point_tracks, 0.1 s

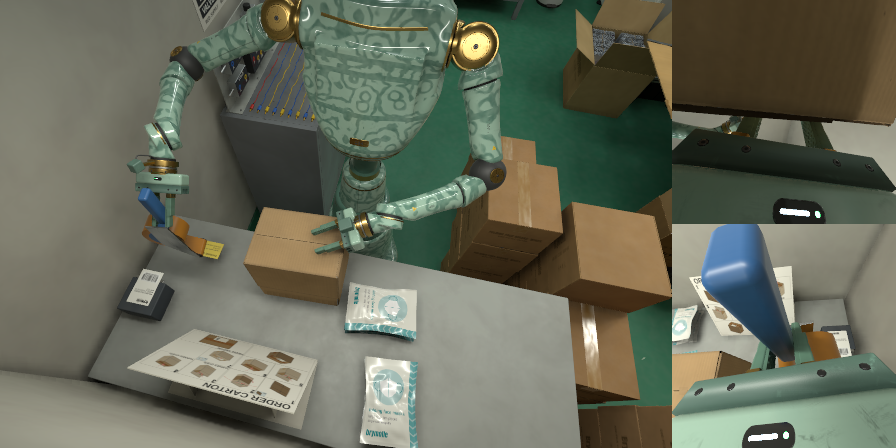R -434 -5 858, -7 99 11, -100 -7 1, 22. L -50 48 954, -92 32 21, 19 86 -48, 49. Base. Camera 1148, -2 -49 -87
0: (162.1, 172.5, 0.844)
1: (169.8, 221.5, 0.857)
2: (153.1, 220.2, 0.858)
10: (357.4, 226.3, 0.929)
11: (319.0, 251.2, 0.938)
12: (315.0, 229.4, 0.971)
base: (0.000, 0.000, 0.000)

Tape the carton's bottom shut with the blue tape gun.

0: (162.1, 172.5, 0.843)
1: (165.4, 221.2, 0.857)
2: (157.3, 220.6, 0.857)
10: (354.0, 226.7, 0.934)
11: (316.3, 252.0, 0.944)
12: (312.2, 230.3, 0.977)
base: (-0.001, 0.010, -0.005)
